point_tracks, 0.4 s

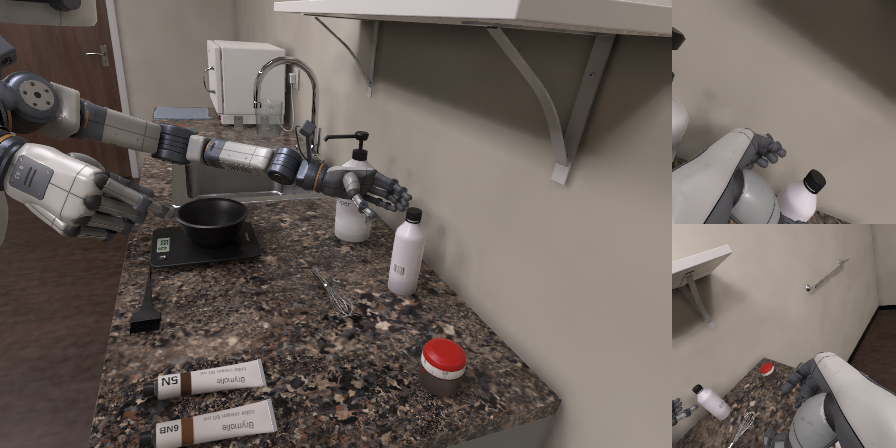R -219 -27 500, 59 22 78, 69 37 -63, 31, tips 15 15 124, 15 78 125, 6 44 74, -10 40 66, -22 39 59. L 99 -36 792, 61 64 -47, -77 33 -55, 80, tips 15 1 124, 21 -94 126, 4 -94 125, -12 -95 122, -28 -96 106. Camera 1378, 7 -90 -44
0: (39.2, 168.6, 0.407)
1: (144.8, 193.7, 0.516)
2: (162.2, 207.8, 0.484)
3: (0.015, 0.015, 0.124)
4: (0.015, 0.078, 0.125)
5: (0.006, 0.044, 0.074)
6: (-0.010, 0.040, 0.066)
7: (-0.022, 0.039, 0.059)
10: (347.7, 167.7, 0.849)
11: (367.9, 212.2, 0.765)
12: (404.6, 196.3, 0.820)
13: (0.015, 0.001, 0.124)
14: (0.021, -0.094, 0.126)
15: (0.004, -0.094, 0.125)
16: (-0.012, -0.095, 0.122)
17: (-0.028, -0.096, 0.106)

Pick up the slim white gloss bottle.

0: (40.2, 171.3, 0.408)
1: (145.3, 195.8, 0.517)
2: (162.7, 210.1, 0.485)
7: (-0.021, 0.039, 0.059)
10: (349.8, 176.3, 0.861)
11: (373.5, 218.0, 0.774)
12: (407.3, 202.1, 0.834)
14: (0.021, -0.094, 0.125)
16: (-0.013, -0.096, 0.122)
